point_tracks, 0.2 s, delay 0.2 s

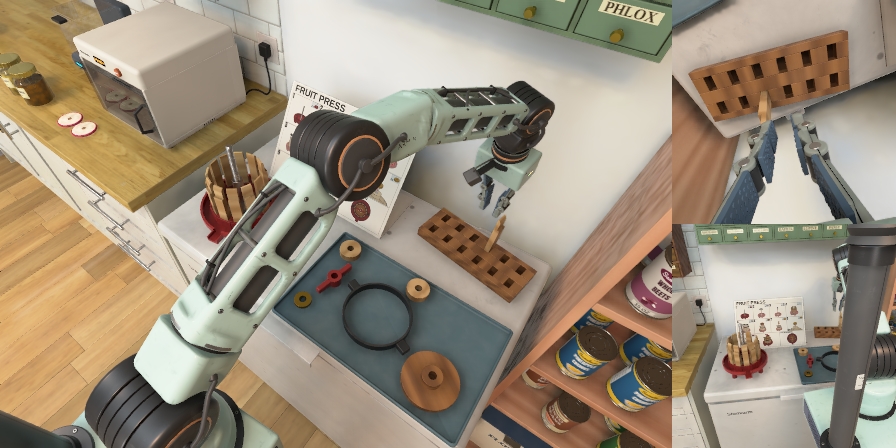R 342 -43 866, 16 49 85, -69 -56 46, 20. Base. Camera 815, 1 -64 -77
0: (502.2, 170.0, 0.764)
1: (499.5, 208.4, 0.857)
2: (483.3, 198.5, 0.875)
base: (0.000, 0.000, 0.000)

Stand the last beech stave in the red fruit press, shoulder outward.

0: (520.0, 172.6, 0.761)
1: (515.8, 210.9, 0.854)
2: (499.5, 200.7, 0.873)
